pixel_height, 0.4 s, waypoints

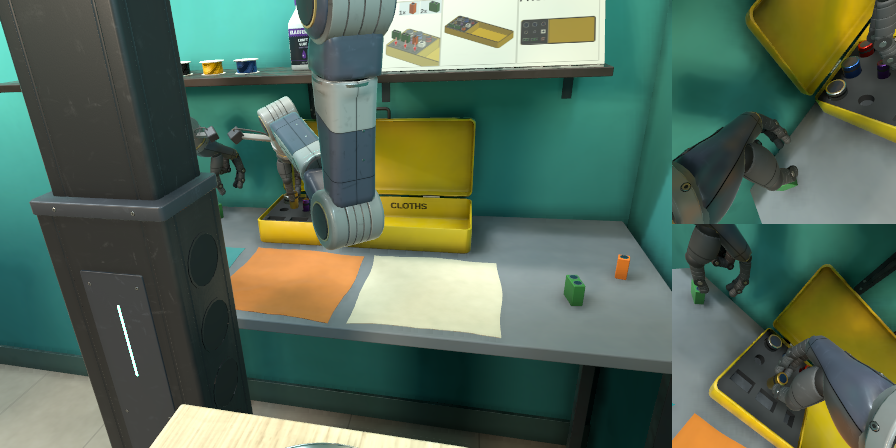R -122 373 1071, 0 100 8, 10 -8 99, 13, tips 15 31 124, 24 58 125, 6 59 125, -10 43 56, -22 42 51. L -296 385 1190, 3 100 5, -61 6 -79, 35, tips 15 -22 125, 24 -72 126, 7 -72 125, -10 -40 66, -22 -39 59. Base. Camera 480, -2 39 92, 100 6 0

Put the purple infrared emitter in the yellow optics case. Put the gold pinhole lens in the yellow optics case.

R282191096500501500488t502516495i498490496m500494497r500500500l500500500 L215187083499510501503t500502500i500500500m500499500r500500500l500500500 B500500500
